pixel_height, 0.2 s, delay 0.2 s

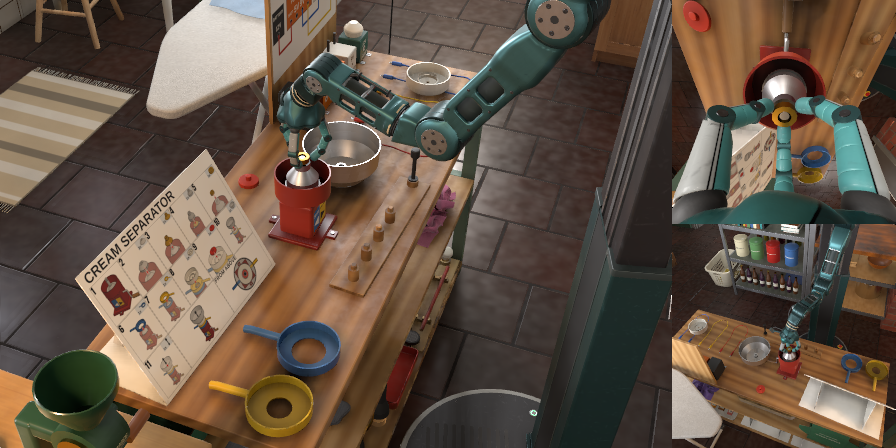R -58 1085 1493, 0 100 0, 67 0 -74, 31, tips 0 -23 152, 21 12 152, -21 12 153. Base. Camera 1290, 1 65 76, 100 -1 0

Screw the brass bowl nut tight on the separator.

R302155204500530500482t500506498i493496497m507496497
